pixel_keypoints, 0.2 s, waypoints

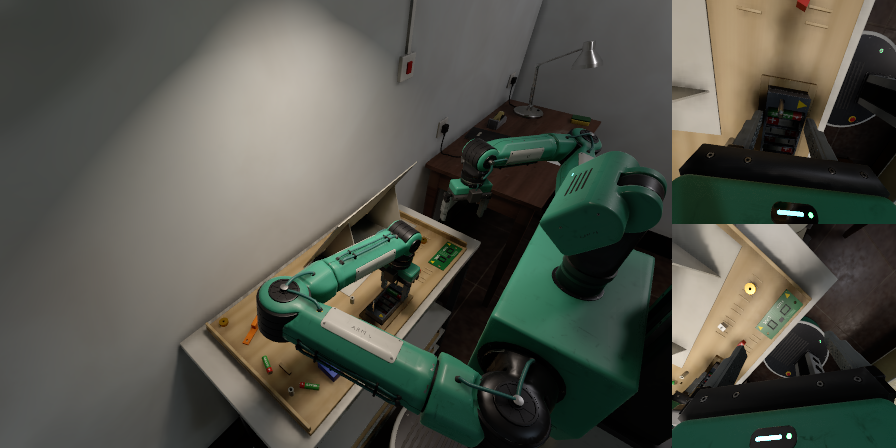R 391 -30 1082, 0 76 65, 99 -10 11, 110. L 171 193 1022, 0 76 65, 75 43 -50, 59. Camera 882, -1 -76 -65

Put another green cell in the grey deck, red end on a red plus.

R634436500604487500643481500 L538574444548629446523603452
